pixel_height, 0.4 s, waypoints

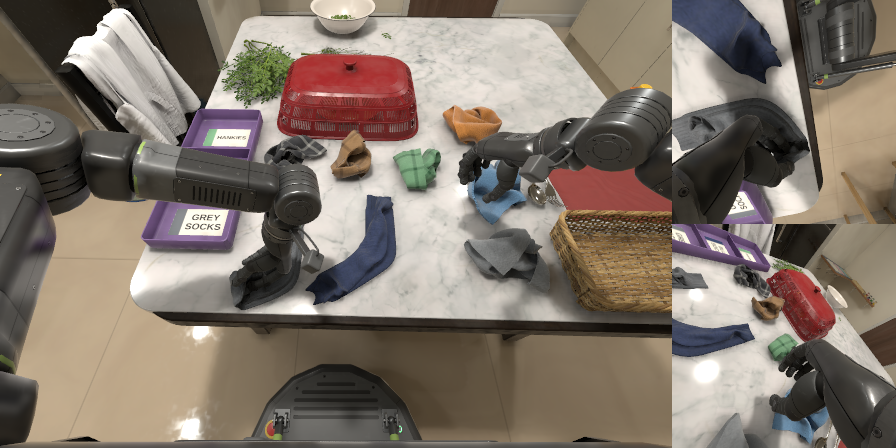R 261 419 356, 0 100 0, -50 0 86, 36, tips 15 21 124, 21 73 125, 4 72 125, -12 73 121, -28 75 110. L -176 523 212, -83 41 -37, -37 -91 -16, 8, tips 15 -36 124, 21 -60 125, 4 -58 125, -13 -58 122, -28 -60 109. Base. Head 0 52. Camera 560, 0 84 55, 100 0 0

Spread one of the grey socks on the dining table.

R477186141500500500499t500500500i500500500m500500500r500500500l500500500 L250276044505500490510t500504500i500498501m500490501r500495500l500495500 B500500500 E499499
